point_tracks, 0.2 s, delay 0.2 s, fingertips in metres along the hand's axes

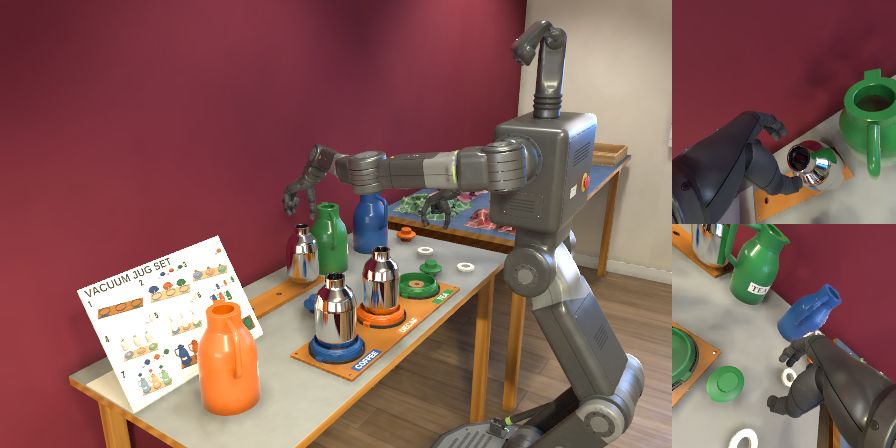R 341 1 1953, 2 94 33, -81 -17 56, 55, tips 15 12 124, 24 82 125, 6 82 126, -10 40 66, -21 39 59. L -110 -34 1827, 2 94 33, 81 18 -56, 68, tips 15 -5 124, 24 -88 125, 6 -88 126, -10 -40 66, -21 -39 60. Base. Camera 811, -2 -94 -33
0: (436.2, 189.3, 1.913)
1: (445.2, 225.1, 1.932)
2: (425.1, 221.3, 1.974)
3 thumb: (0.015, 0.012, 0.124)
4 index: (0.024, 0.082, 0.125)
5 middle: (0.006, 0.082, 0.126)
6 ring: (-0.010, 0.040, 0.066)
7 little: (-0.021, 0.039, 0.059)
10: (298.8, 175.8, 1.787)
11: (311.2, 214.7, 1.802)
12: (289.9, 210.1, 1.851)
13 thumb: (0.015, -0.005, 0.124)
14 index: (0.024, -0.088, 0.125)
15 middle: (0.006, -0.088, 0.126)
16 ring: (-0.010, -0.040, 0.066)
17 little: (-0.021, -0.039, 0.060)
base: (0.000, 0.000, 0.000)

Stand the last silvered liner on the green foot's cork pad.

0: (436.1, 189.3, 1.913)
1: (445.2, 225.2, 1.931)
2: (425.0, 221.3, 1.973)
3 thumb: (0.015, 0.011, 0.124)
10: (298.7, 186.2, 1.799)
11: (311.0, 224.7, 1.814)
12: (289.8, 219.9, 1.863)
15 middle: (0.006, -0.087, 0.126)
